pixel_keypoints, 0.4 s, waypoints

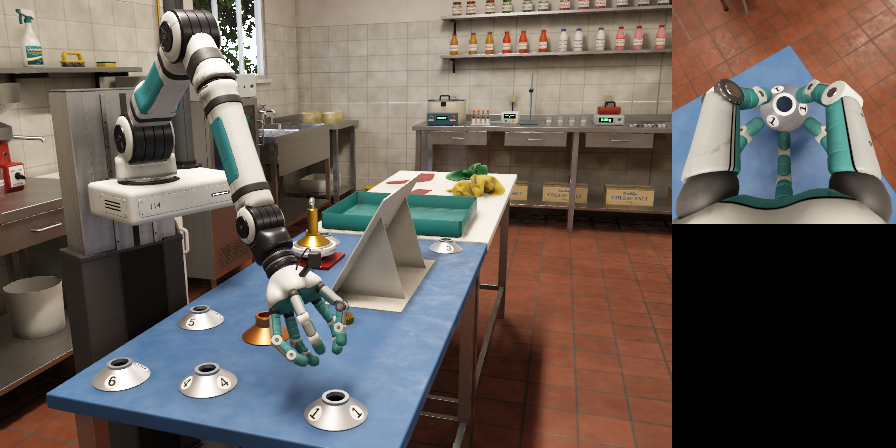R -24 206 1015, 44 82 -36, -81 54 23, 55, tips 0 -36 146, 34 -11 146, 21 28 146, -20 29 146, -34 -11 146. Base. Camera 543, -2 -97 -24

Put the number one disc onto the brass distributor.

R481605442518708480473717486t500500500i500500500m500501500r500500500l500500500
